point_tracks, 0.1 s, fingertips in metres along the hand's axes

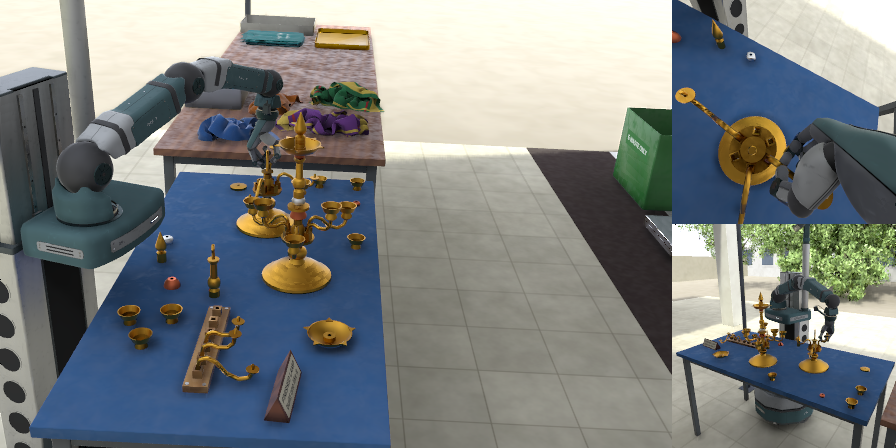R -183 -166 2144, 49 86 12, -82 41 41, 0, tips 18 37 106, 19 54 108, 6 45 63. Base. Camera 931, 4 -91 -42
0: (250.6, 128.7, 2.130)
1: (274.4, 163.7, 2.140)
2: (268.9, 166.8, 2.148)
3 thumb: (0.018, 0.037, 0.106)
4 index: (0.019, 0.054, 0.108)
5 middle: (0.006, 0.045, 0.063)
base: (0.000, 0.000, 0.000)

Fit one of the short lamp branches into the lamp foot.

0: (252.0, 129.9, 2.135)
1: (275.7, 164.9, 2.144)
2: (270.2, 167.9, 2.153)
3 thumb: (0.019, 0.051, 0.099)
4 index: (0.022, 0.039, 0.098)
